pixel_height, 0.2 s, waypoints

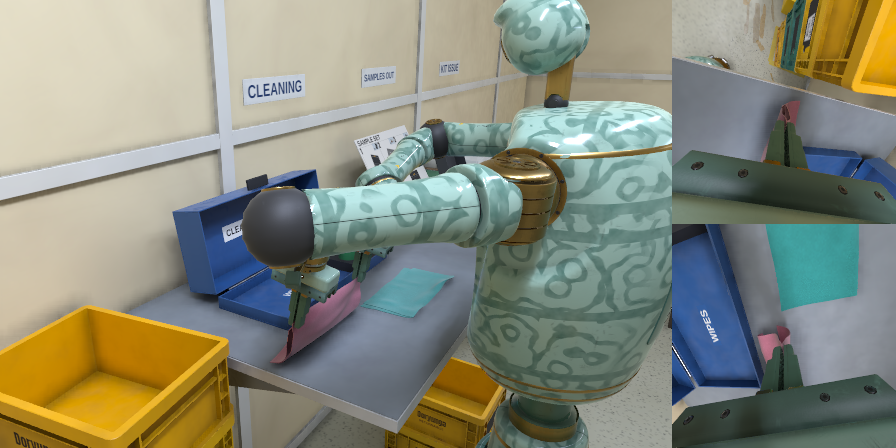R 50 485 1069, -17 98 10, 87 19 -46, 3. L -72 483 869, -19 98 11, -86 -22 45, 3. Base. Camera 587, 0 32 95, 100 0 0

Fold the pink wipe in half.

R371288075500500500503 L311336076500500500502 B500500500
